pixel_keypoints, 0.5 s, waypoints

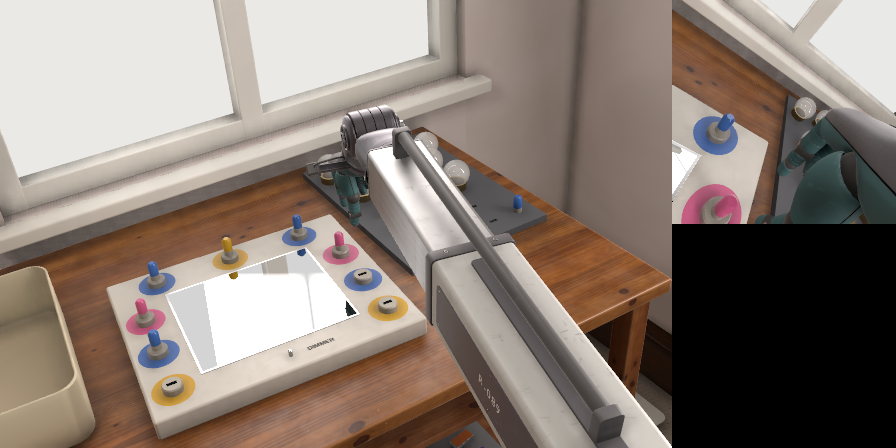R 20 -29 1292, 7 80 60, -27 -56 78, 23, tips 13 15 124, 15 69 123, 6 36 87, -9 32 79, -18 32 70. Base. Camera 1566, -10 -84 -54

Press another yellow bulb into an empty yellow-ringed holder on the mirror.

R621354528627454525617443518t501511498i500500500m500500500r500500499l500500500 B500500500
